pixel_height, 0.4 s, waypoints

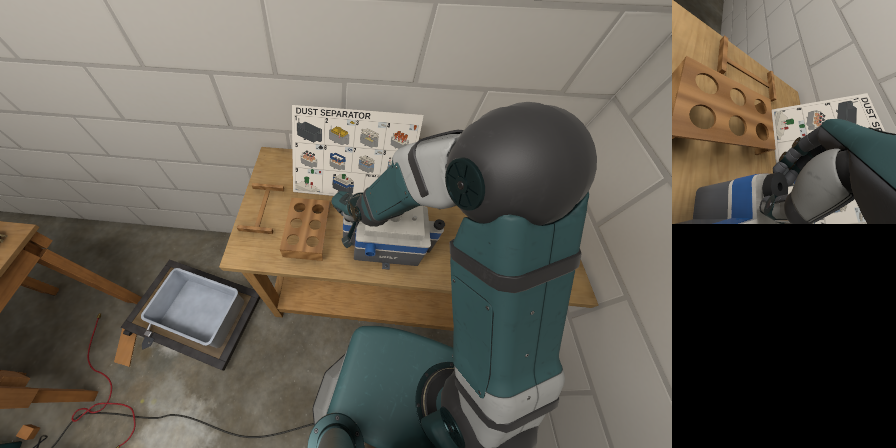R 38 674 444, 21 96 18, -64 0 77, 24, tips 15 28 125, 21 68 126, 4 66 126. Base. Head 21 58. Camera 826, 0 85 53, 100 0 0

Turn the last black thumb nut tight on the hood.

R348215152498503501481t503531488i499478493m500490496 B500500500
